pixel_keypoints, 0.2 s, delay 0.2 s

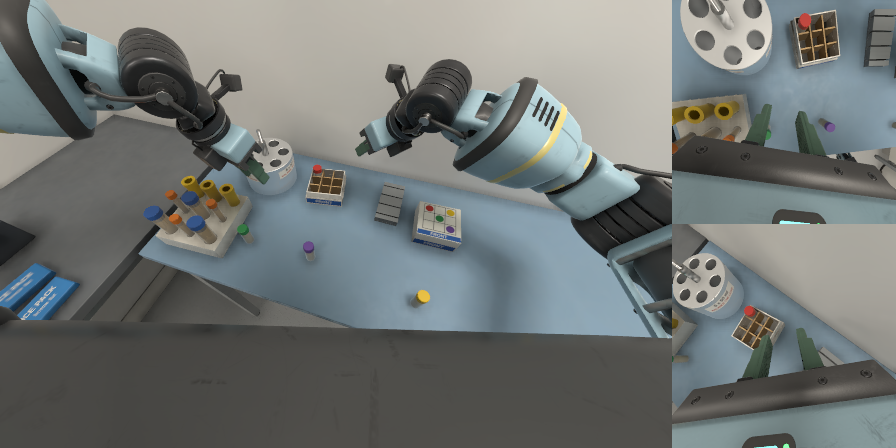R 75 -177 518, -34 2 94, 84 -45 31, 35. L -165 -103 453, 20 34 92, 84 43 -34, 35. Base. Head 1 57. Camera 497, 0 -55 -84

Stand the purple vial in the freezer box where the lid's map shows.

R600339452545386442559369454 L412449482461497477445473488 B500500500
